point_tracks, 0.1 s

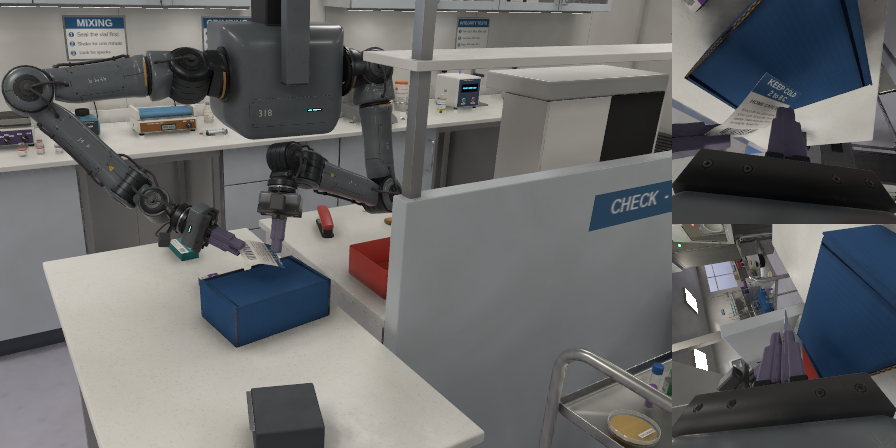R -217 51 1354, 89 45 -13, -35 83 43, 4. L -135 52 1391, -9 99 -12, 99 7 -11, 0. Base. Camera 725, 3 -93 -36
0: (189.9, 221.8, 1.370)
1: (238.0, 241.5, 1.349)
2: (234.8, 250.5, 1.360)
10: (280.7, 194.0, 1.406)
11: (279.8, 246.5, 1.390)
12: (271.2, 245.8, 1.392)
base: (0.000, 0.000, 0.000)

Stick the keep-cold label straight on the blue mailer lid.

0: (189.8, 231.5, 1.378)
1: (237.3, 252.1, 1.358)
2: (234.7, 259.4, 1.366)
10: (280.3, 200.8, 1.411)
11: (279.5, 253.2, 1.395)
12: (270.9, 252.5, 1.397)
